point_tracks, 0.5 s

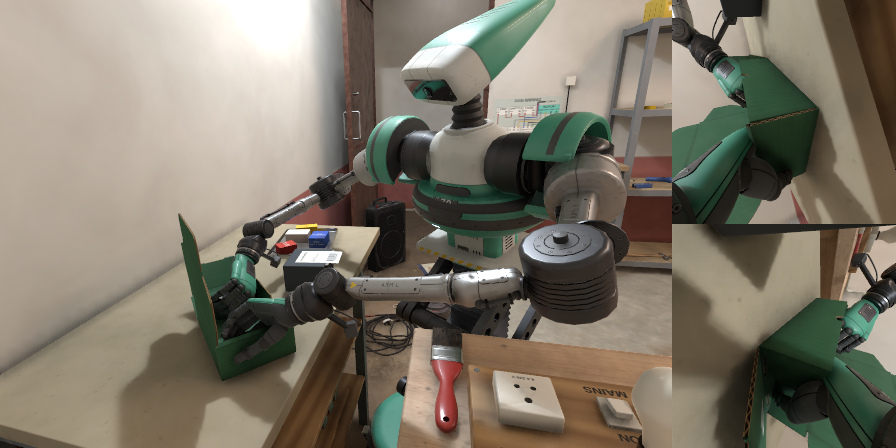R -269 203 837, -70 70 -16, 57 40 -72, 0, tips 16 43 122, 16 55 125, 3 50 125, -12 47 120, -28 49 109. L -174 238 654, -66 71 -25, 52 19 -84, 3, tips 15 -43 122, 21 -61 123, 5 -61 124, -12 -61 121, -27 -65 109. Base. Camera 456, -6 -95 -31
0: (256.2, 273.7, 0.856)
1: (216.6, 308.8, 0.844)
2: (219.5, 313.8, 0.830)
3: (0.016, 0.043, 0.122)
4: (0.016, 0.055, 0.125)
5: (0.003, 0.050, 0.125)
6: (-0.012, 0.047, 0.120)
7: (-0.028, 0.049, 0.109)
10: (284.7, 304.2, 0.684)
11: (240.2, 358.4, 0.644)
12: (236.4, 352.1, 0.664)
13: (0.015, -0.043, 0.122)
14: (0.021, -0.061, 0.123)
15: (0.005, -0.061, 0.124)
16: (-0.012, -0.061, 0.121)
17: (-0.027, -0.065, 0.109)
base: (0.000, 0.000, 0.000)

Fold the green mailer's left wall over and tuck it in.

0: (256.8, 278.2, 0.860)
1: (217.4, 313.4, 0.847)
2: (220.4, 318.4, 0.833)
3: (0.019, 0.072, 0.107)
4: (0.020, 0.036, 0.117)
5: (0.005, 0.040, 0.120)
10: (285.3, 314.9, 0.695)
11: (241.3, 368.4, 0.656)
12: (238.3, 363.1, 0.673)
13: (0.021, -0.077, 0.101)
14: (0.020, -0.049, 0.119)
15: (0.005, -0.053, 0.121)
16: (-0.012, -0.058, 0.121)
17: (-0.028, -0.065, 0.109)
base: (0.000, 0.000, -0.001)
